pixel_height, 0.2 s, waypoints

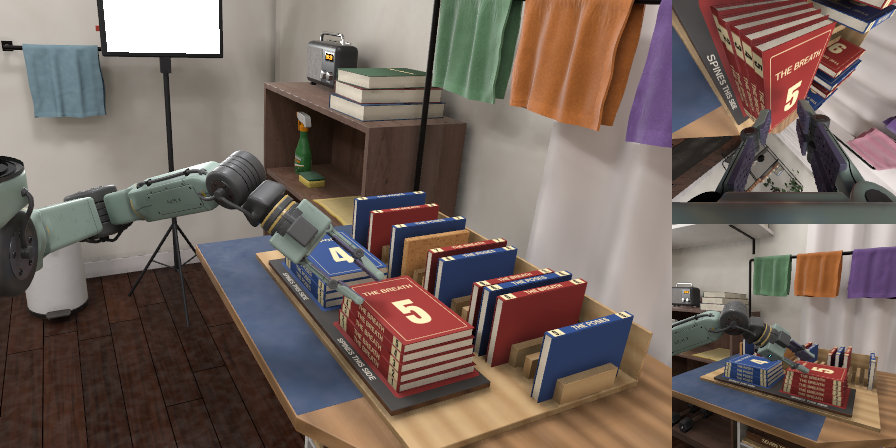R 60 387 750, 80 55 -23, 59 -70 39, 33. Base. Camera 526, 2 36 93, 100 -5 0

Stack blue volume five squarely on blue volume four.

R360262153488488508486 B500500500
